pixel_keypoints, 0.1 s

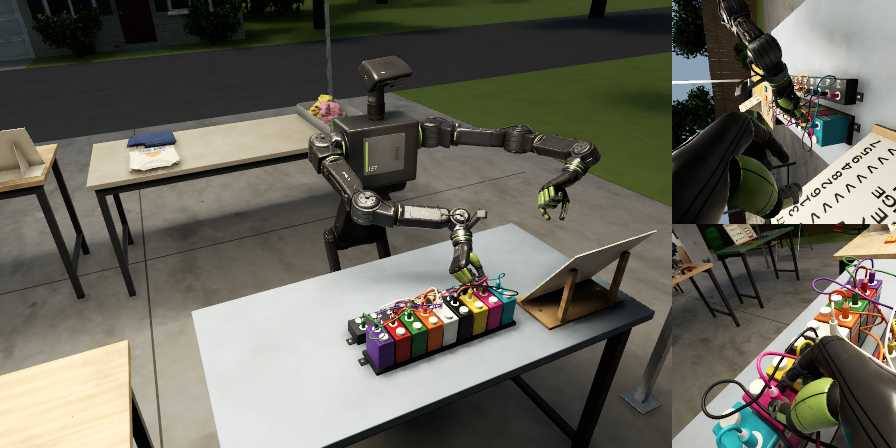R 424 179 1308, 55 81 -17, -72 37 -59, 1, tips 16 35 125, 16 58 126, 7 45 64, -10 42 57, -22 41 52. L 654 -23 1349, -4 96 -28, 100 1 -10, 13, tips 15 -27 124, 15 -67 125, 6 -44 74, -10 -40 66, -21 -39 59. Base. Camera 935, -4 -87 -49

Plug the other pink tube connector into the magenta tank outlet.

R620539499648586501643593497t500494500i499507500m500499509r500499505l501499505 L712431500724487500708487500t500501500i500500500m500500500r500500500l501500500 B500500500
